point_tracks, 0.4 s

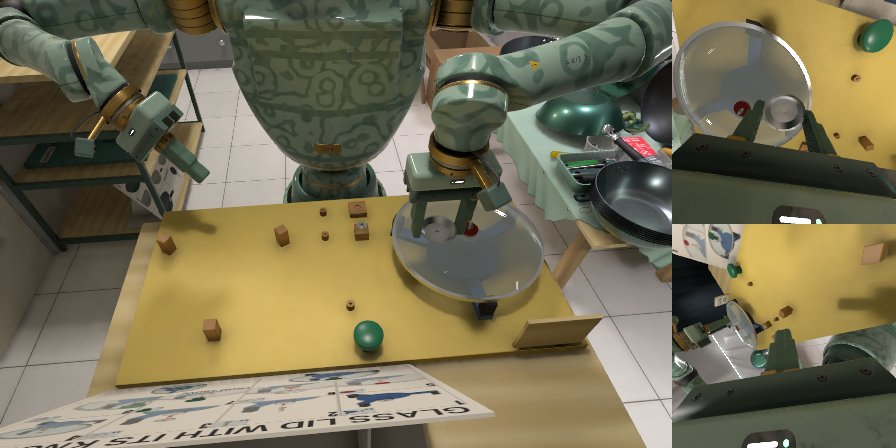R -216 -80 643, 67 65 34, -65 31 70, 0. L 150 3 596, 2 68 73, -100 7 -4, 54. Base. Camera 573, -2 -68 -74
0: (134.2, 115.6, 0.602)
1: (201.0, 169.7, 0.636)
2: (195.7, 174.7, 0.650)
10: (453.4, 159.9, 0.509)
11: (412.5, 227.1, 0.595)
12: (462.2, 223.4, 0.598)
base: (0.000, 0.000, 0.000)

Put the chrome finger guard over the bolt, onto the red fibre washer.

0: (134.4, 115.7, 0.602)
1: (201.1, 169.8, 0.636)
2: (195.7, 174.9, 0.650)
10: (495.6, 145.1, 0.530)
11: (453.8, 211.4, 0.617)
12: (495.1, 208.3, 0.620)
